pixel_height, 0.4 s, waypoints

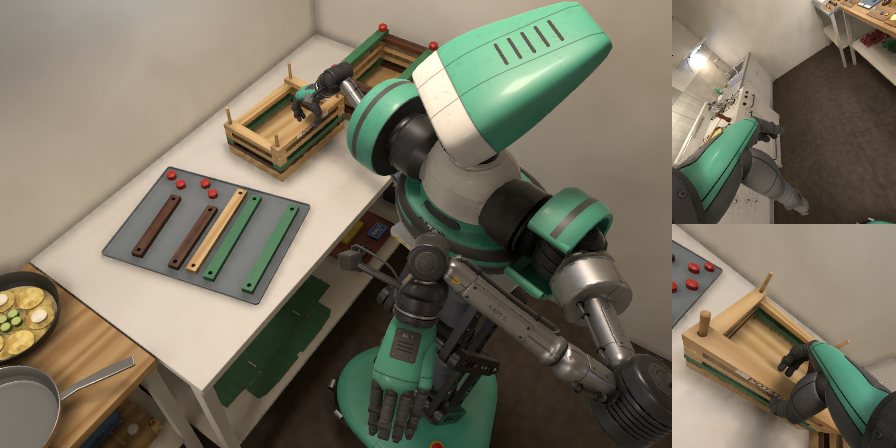R -110 1111 1307, 0 100 0, -78 0 62, 40, tips 15 19 124, 24 75 126, 6 74 125, -10 41 60, -21 38 59. L 55 793 341, 1 100 -1, 33 0 94, 96, tips 15 12 123, 21 -106 124, 4 -106 125, -13 -107 122, -28 -104 102. Base. Camera 1244, -2 77 63, 100 3 0

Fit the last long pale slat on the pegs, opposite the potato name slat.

R293118174500500500501t500499500i500500500m500500500r500499505l500501501 L388390450500501500500 B500500500
